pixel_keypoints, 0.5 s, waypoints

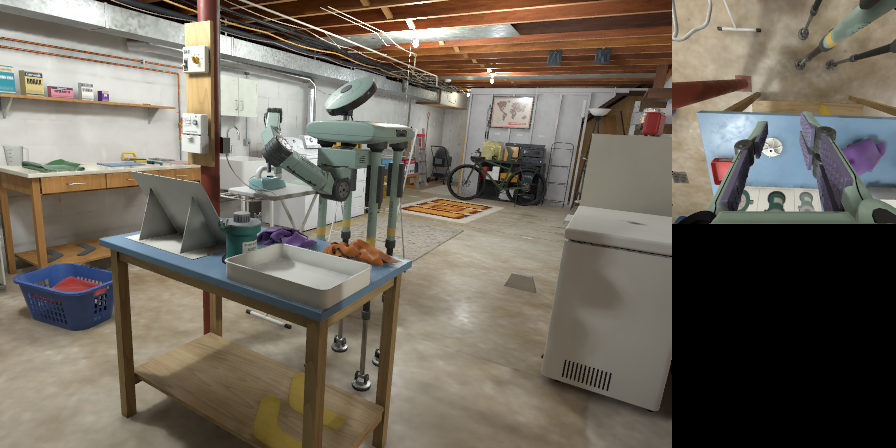R -294 -257 2004, -5 97 22, 85 16 -49, 41. Base. Camera 478, 5 -97 -22

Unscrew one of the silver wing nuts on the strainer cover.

R432387404 B500500500
